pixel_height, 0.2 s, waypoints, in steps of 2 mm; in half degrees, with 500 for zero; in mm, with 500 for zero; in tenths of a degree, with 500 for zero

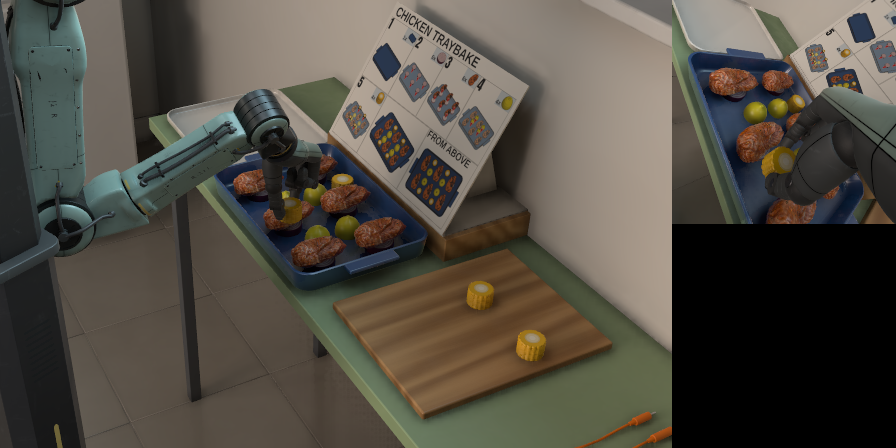R -63 953 1464, 0 100 -1, 41 1 91, 21, tips 19 29 149, 20 84 150, 8 54 76, -14 51 68. Base. Camera 1900, 1 56 83, 100 -2 0

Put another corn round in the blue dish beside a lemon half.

R271188473501481501485t501511498i502490498m500500500r500500500 B500500500
